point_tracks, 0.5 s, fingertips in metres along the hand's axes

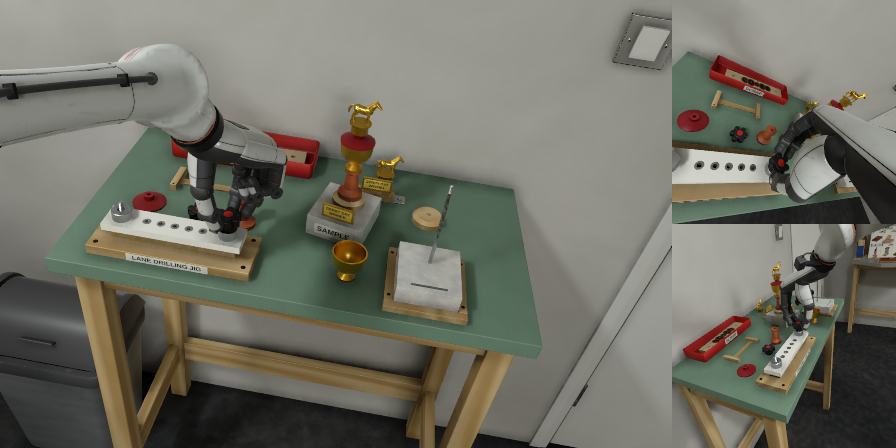R -162 -18 890, -11 78 62, 55 -47 69, 34, tips 21 37 176, 34 92 178, 9 93 178, -14 57 94, -30 56 84. Camera 1513, 11 -77 -62
0: (228.1, 142.4, 0.817)
1: (215.9, 219.0, 0.872)
2: (239.9, 202.9, 0.909)
3 thumb: (0.021, 0.037, 0.176)
4 index: (0.034, 0.092, 0.178)
5 middle: (0.009, 0.093, 0.178)
6 ring: (-0.014, 0.057, 0.094)
7 little: (-0.030, 0.056, 0.084)

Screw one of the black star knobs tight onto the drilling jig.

0: (228.4, 142.3, 0.816)
1: (220.1, 215.5, 0.879)
2: (236.2, 205.5, 0.902)
3 thumb: (0.024, 0.069, 0.166)
4 index: (0.032, 0.075, 0.173)
5 middle: (0.008, 0.078, 0.172)
6 ring: (-0.014, 0.057, 0.088)
7 little: (-0.029, 0.057, 0.079)
